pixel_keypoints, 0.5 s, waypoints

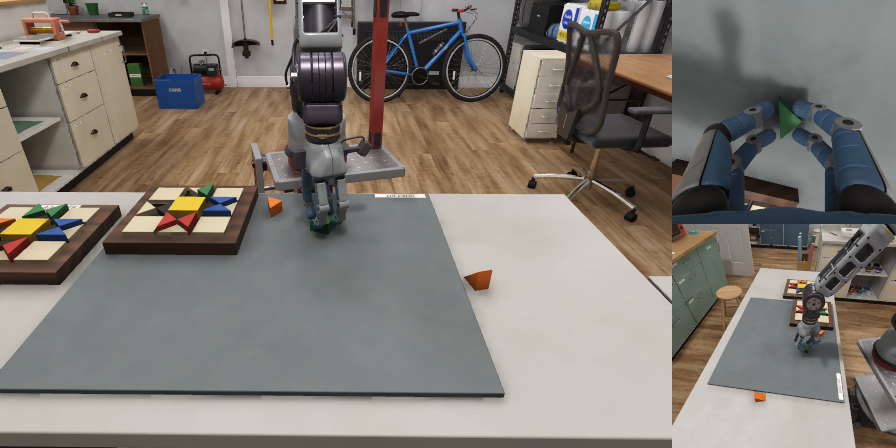R -23 -17 828, 0 86 50, 38 47 -80, 20, tips 18 -18 146, 18 18 147, -18 18 146, -18 -18 146. Camera 443, 0 -86 -50

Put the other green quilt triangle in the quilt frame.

R486398502484481499490493505t500504500i500495500m500496500r500504500
